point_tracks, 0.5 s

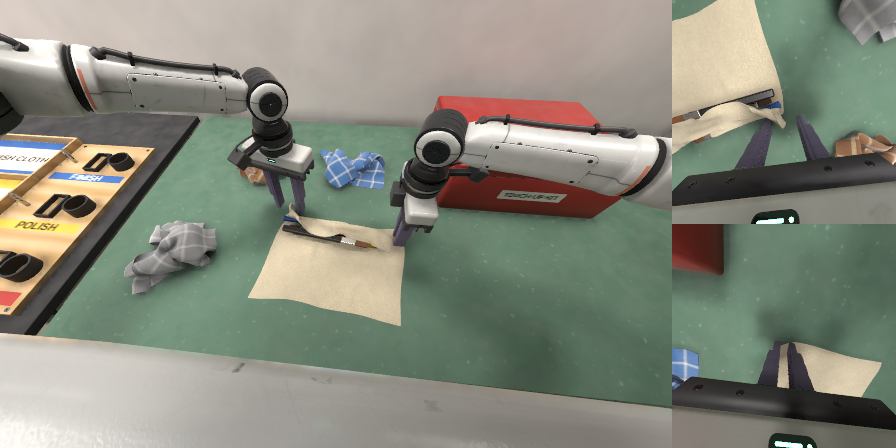R 145 30 539, 0 58 82, -11 81 -57, 14. L -111 -48 573, 0 58 81, -93 -29 21, 47. Base. Head 6 54. Camera 1269, 0 -58 -81
0: (412.6, 202.1, 0.441)
1: (397.9, 229.9, 0.549)
2: (398.5, 242.4, 0.529)
10: (279.9, 164.7, 0.476)
11: (277.3, 199.7, 0.580)
12: (301.7, 207.2, 0.566)
base: (0.000, 0.000, 0.000)
head: (0.101, 0.949)

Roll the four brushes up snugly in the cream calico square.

0: (412.5, 203.6, 0.444)
1: (398.2, 231.2, 0.552)
2: (398.9, 243.6, 0.532)
10: (280.5, 167.0, 0.481)
11: (279.0, 201.5, 0.585)
12: (300.9, 208.4, 0.572)
